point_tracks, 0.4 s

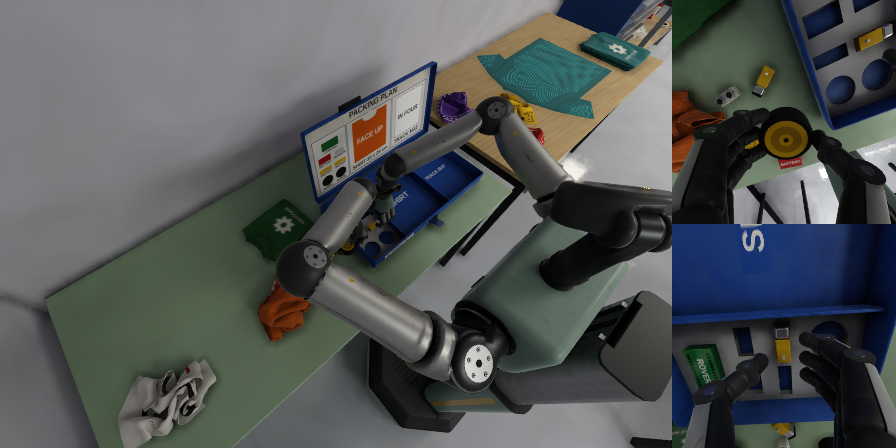R 159 -29 1163, -2 52 85, 66 65 -38, 34, tips 0 -27 145, 23 25 147, 0 25 147, -23 25 147. L 35 68 1009, -3 51 86, 98 -16 13, 55, tips 0 39 145, 23 -25 147, 0 -33 147, -23 -25 147. Base. Camera 1053, 3 -52 -85
0: (380.9, 196.7, 1.060)
1: (371.3, 210.9, 1.173)
2: (381.3, 219.8, 1.152)
3: (0.000, -0.027, 0.145)
4: (0.023, 0.025, 0.147)
5: (0.000, 0.025, 0.147)
6: (-0.023, 0.025, 0.147)
10: (347.9, 225.2, 0.906)
11: (356.4, 241.5, 1.014)
12: (334.7, 245.4, 1.004)
13: (0.000, 0.039, 0.145)
14: (0.023, -0.025, 0.147)
15: (0.000, -0.033, 0.147)
16: (-0.023, -0.025, 0.147)
base: (0.000, 0.000, 0.000)

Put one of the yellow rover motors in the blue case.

0: (381.7, 193.5, 1.045)
1: (372.0, 208.3, 1.157)
2: (382.1, 217.2, 1.137)
3: (0.000, -0.026, 0.145)
5: (0.000, 0.024, 0.146)
6: (-0.023, 0.024, 0.147)
10: (347.8, 225.1, 0.906)
11: (354.3, 241.9, 1.013)
12: (336.8, 244.9, 1.005)
13: (0.000, 0.025, 0.144)
14: (0.023, -0.017, 0.145)
15: (0.000, -0.027, 0.146)
16: (-0.023, -0.017, 0.145)
